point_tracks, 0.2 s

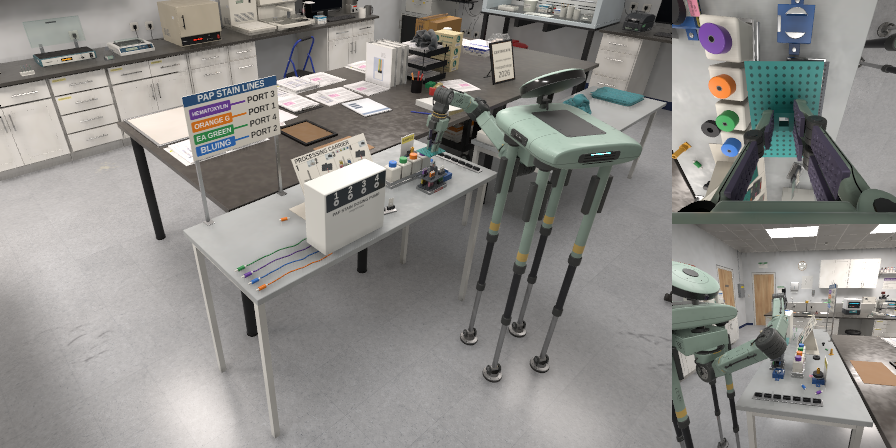R 450 -362 2233, -10 83 55, 68 46 -57, 21. Base. Camera 2023, -1 -83 -55
0: (436.6, 121.7, 2.166)
1: (427.6, 144.2, 2.245)
2: (434.5, 147.5, 2.221)
base: (0.000, 0.000, 0.000)

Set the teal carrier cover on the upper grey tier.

0: (437.7, 126.7, 2.151)
1: (432.6, 150.5, 2.223)
2: (436.1, 151.8, 2.211)
